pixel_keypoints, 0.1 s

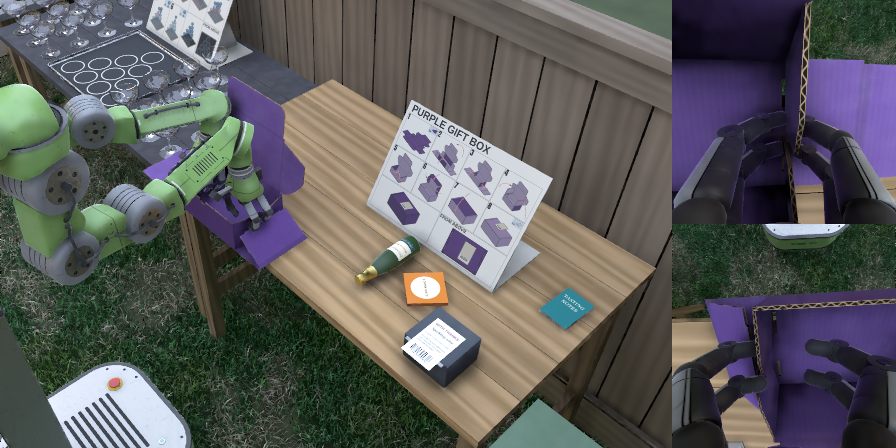R -216 -13 1749, 4 72 69, -67 -49 55, 42, tips 18 -30 130, 18 29 130, -18 29 131, -18 -25 122. L -355 -100 1902, -20 77 60, -68 -56 48, 0, tips 18 10 147, 18 -4 143, -18 -6 139, -18 8 140. Base. Camera 2033, 0 -72 -69

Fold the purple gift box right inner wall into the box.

R411445509421509508407493505t500499501i500496500m500496500r500499508 L372396505365448504369454504t500486493i500512494m500509497r500489497 B500500500
